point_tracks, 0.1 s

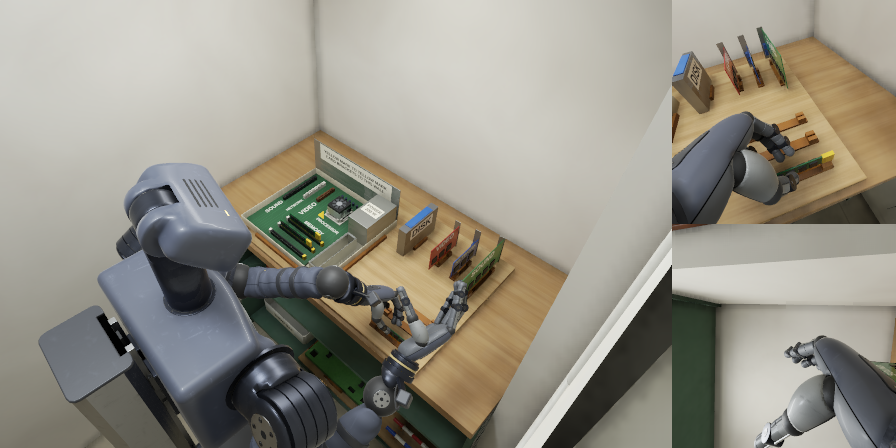R 181 126 911, -6 -100 1, 99 -6 11, 96, tips 15 -12 123, 21 106 124, 4 106 125, -13 107 122, -28 104 102. L 135 245 1171, 30 86 42, -71 49 -50, 19, tips 15 -30 124, 24 -64 125, 6 -64 125, -10 -40 66, -21 -38 59. Base. Camera 1088, -2 -69 -72
0: (434.7, 352.7, 0.910)
1: (400.8, 291.6, 0.905)
2: (460.3, 287.1, 0.917)
3: (0.015, -0.012, 0.123)
4: (0.021, 0.106, 0.124)
5: (0.004, 0.106, 0.125)
6: (-0.013, 0.107, 0.122)
7: (-0.028, 0.104, 0.102)
10: (377.3, 284.0, 1.121)
11: (385.1, 328.6, 1.161)
12: (395.6, 319.0, 1.181)
13: (0.015, -0.030, 0.124)
14: (0.024, -0.064, 0.125)
15: (0.006, -0.064, 0.125)
16: (-0.010, -0.040, 0.066)
17: (-0.021, -0.038, 0.059)
base: (0.000, 0.000, 0.000)

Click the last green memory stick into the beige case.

10: (377.7, 288.2, 1.132)
11: (385.1, 332.4, 1.171)
12: (395.6, 322.8, 1.191)
17: (-0.021, -0.039, 0.059)
